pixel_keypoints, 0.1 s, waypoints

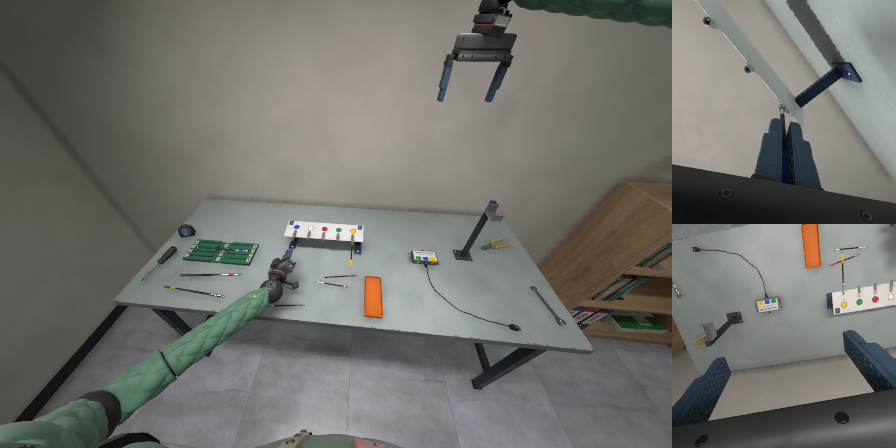R 328 -324 567, 0 75 67, -100 -3 3, 110. L -210 126 1002, 16 -60 78, -78 41 47, 6. Camera 880, 0 -74 -67

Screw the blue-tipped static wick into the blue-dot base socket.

R649216501654308501602308502 L443571500452541497453539503
